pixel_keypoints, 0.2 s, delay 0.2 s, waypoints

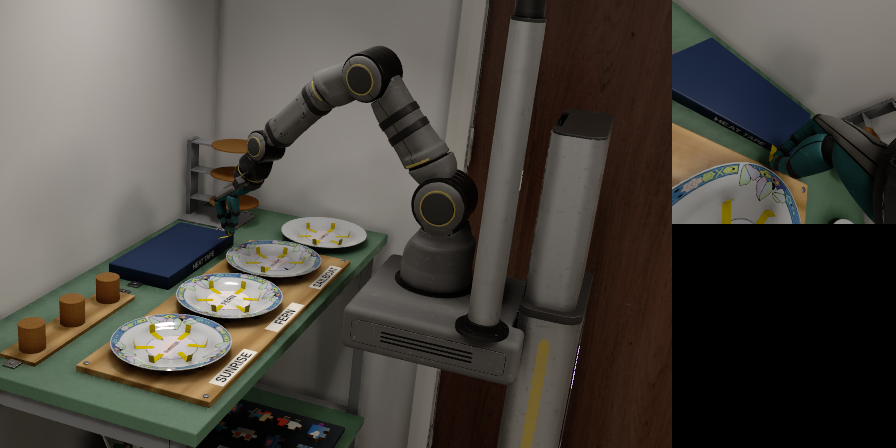R -229 10 1877, 3 96 26, -80 -14 59, 0, tips 12 34 104, 14 44 105, 6 37 58. Base. Camera 731, 8 -94 -34

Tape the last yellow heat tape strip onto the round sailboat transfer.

R445446474448532471443529474t500502499i501496499m500500500 B500500500
